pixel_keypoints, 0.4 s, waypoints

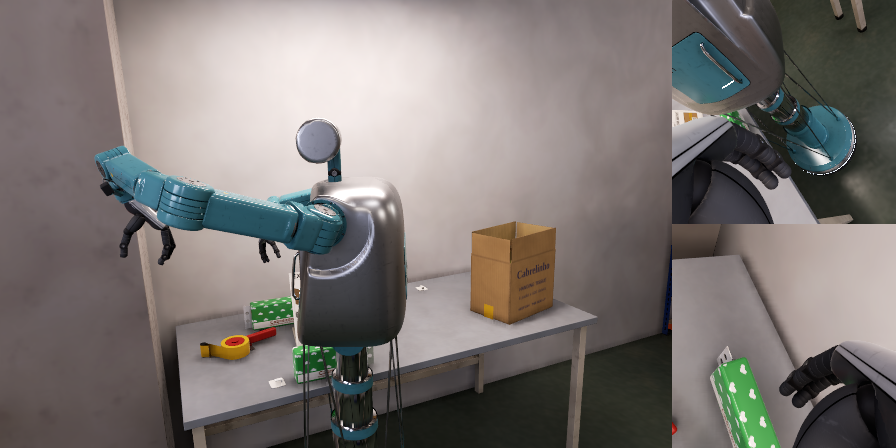R -270 140 1896, 31 95 -5, -64 25 73, 84, tips 15 -3 125, 22 96 126, 4 96 125. L -457 75 1075, -27 96 7, -89 -22 -41, 68, tips 15 -6 124, 21 -88 126, 4 -89 126. Base. Camera 1607, -5 -98 -21

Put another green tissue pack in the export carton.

R438544553443584546440585550t500500500i500500500m500500500 L320473500t500500500i500499500m500500500
